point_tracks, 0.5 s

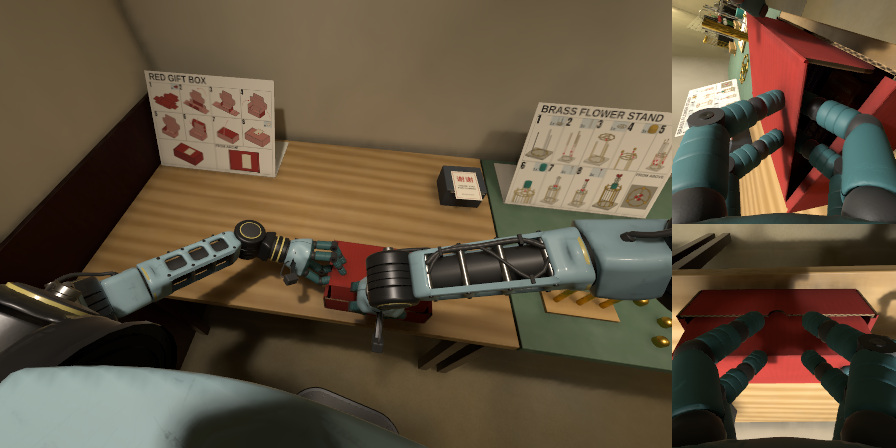R 82 163 584, 3 40 92, -99 -13 9, 28, tips 19 -23 131, 19 22 131, -19 23 131, -19 -23 131. L 13 103 667, 93 31 19, -36 76 54, 1, tips 19 11 128, 19 -6 126, -19 -6 126, -19 9 128. Base. Head 20 54. Camera 1474, 0 -58 -81
0: (381.8, 292.2, 0.474)
1: (386.7, 304.2, 0.582)
2: (363.3, 300.6, 0.586)
3: (0.019, -0.023, 0.131)
4: (0.019, 0.022, 0.131)
5: (-0.019, 0.023, 0.131)
6: (-0.019, -0.023, 0.131)
10: (291.4, 252.2, 0.644)
11: (339.0, 270.0, 0.673)
12: (342.3, 264.1, 0.661)
13: (0.019, 0.011, 0.128)
14: (0.019, -0.006, 0.126)
15: (-0.019, -0.006, 0.126)
16: (-0.019, 0.009, 0.128)
base: (0.000, 0.000, 0.000)
head: (0.349, 0.949)

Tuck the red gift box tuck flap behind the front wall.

0: (395.4, 261.9, 0.507)
1: (397.2, 286.4, 0.607)
2: (374.5, 283.2, 0.611)
3: (0.019, -0.023, 0.132)
10: (291.4, 252.5, 0.644)
11: (338.9, 270.3, 0.673)
12: (342.2, 264.5, 0.662)
13: (0.018, 0.001, 0.123)
14: (0.019, 0.009, 0.119)
15: (-0.019, 0.012, 0.116)
16: (-0.019, -0.019, 0.108)
